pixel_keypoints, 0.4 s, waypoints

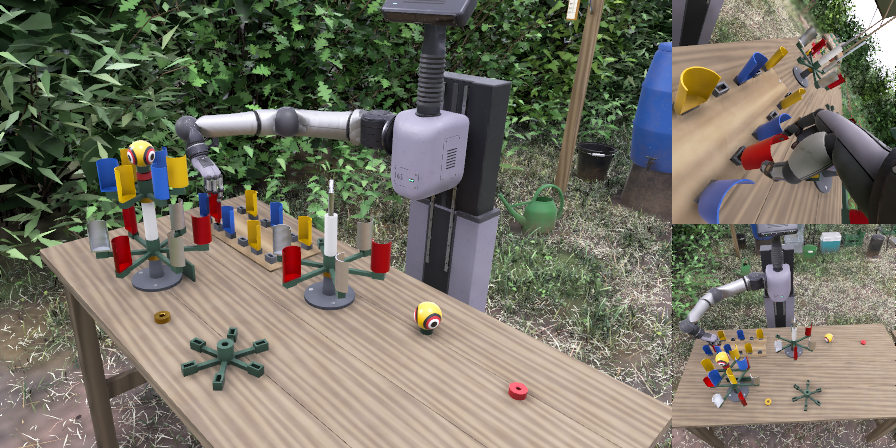R -344 -79 1566, -3 91 41, 67 32 -67, 24, tips 13 14 104, 13 63 105, 5 37 59, -8 34 52. Base. Camera 686, 2 -91 -41

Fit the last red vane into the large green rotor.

R377346469377409467382412473t501514497i501485497m500500497r500500497
